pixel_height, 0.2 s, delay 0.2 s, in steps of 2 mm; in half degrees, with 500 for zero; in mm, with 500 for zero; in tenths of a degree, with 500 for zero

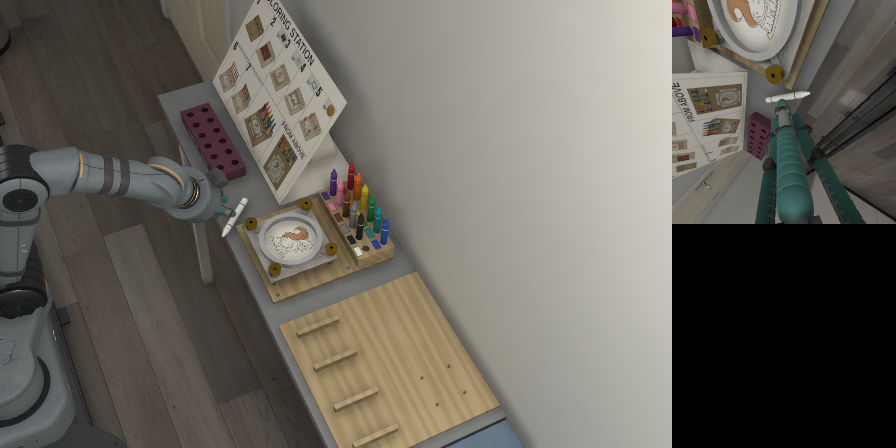R -183 1367 1032, 26 85 46, 3 47 -88, 25. Base. Camera 2295, 3 81 59, 100 -4 0

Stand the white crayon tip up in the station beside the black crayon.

R219224449521527510500 B500500500
